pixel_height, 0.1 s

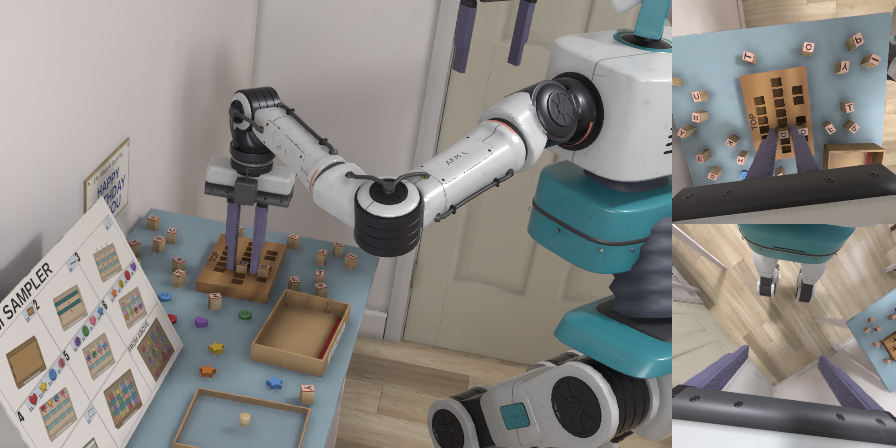R 339 523 1740, 0 100 0, -81 0 -59, 128. L -55 782 1373, 0 100 0, 99 0 -13, 26. Base. Camera 817, 5 45 89, 99 -12 0

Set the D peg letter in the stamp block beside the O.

R487060294 L242261035500500500505 B500500500
